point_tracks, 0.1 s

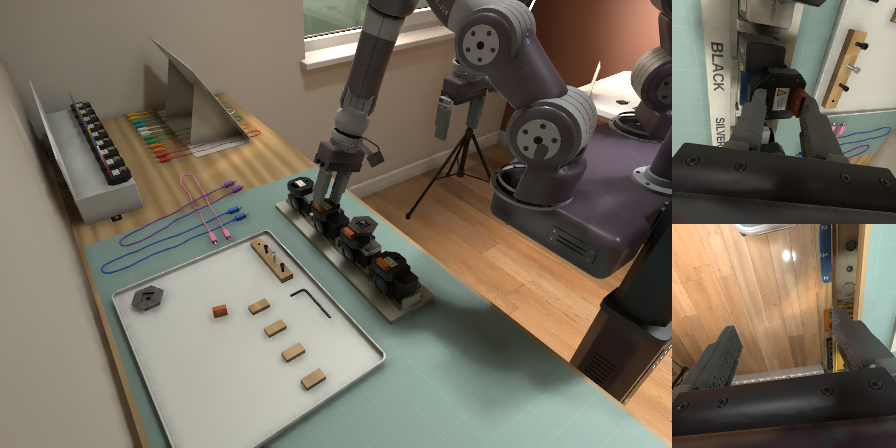R 282 -224 990, 0 79 62, -82 35 -45, 94. L -20 -60 950, -30 86 42, -76 5 -64, 37. Base. Camera 657, 0 -79 -62
0: (465.9, 75.4, 0.915)
1: (472.6, 121.0, 1.015)
2: (438.6, 133.3, 0.964)
10: (342.5, 146.0, 0.899)
11: (316.2, 196.3, 0.932)
12: (335.9, 196.0, 0.968)
base: (0.000, 0.000, 0.000)

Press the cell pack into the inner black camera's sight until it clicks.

0: (465.2, 75.4, 0.916)
1: (472.1, 120.9, 1.015)
2: (438.1, 133.3, 0.965)
10: (339.0, 151.9, 0.901)
11: (315.5, 202.6, 0.939)
12: (335.9, 200.6, 0.974)
